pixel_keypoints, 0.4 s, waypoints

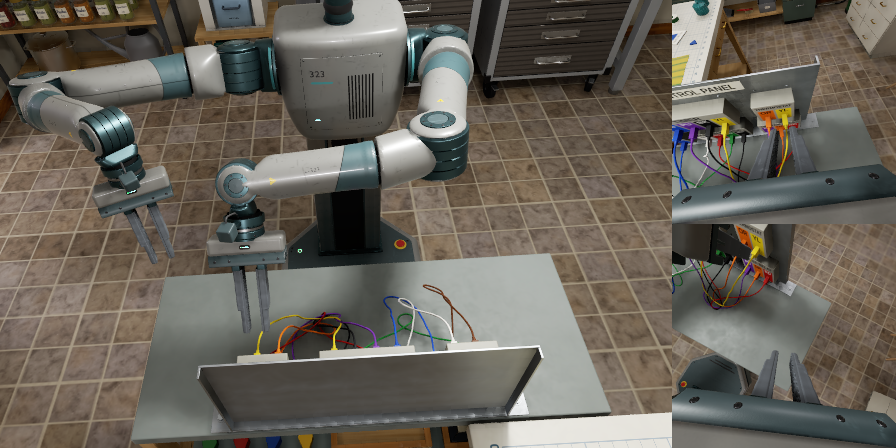R -344 57 986, 17 83 54, -92 32 -21, 22. L -143 179 897, 6 97 25, -100 6 1, 22. Base. Camera 1002, -5 -64 -77

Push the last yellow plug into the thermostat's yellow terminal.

R303465500 L430482557424575552447573552 B500500500
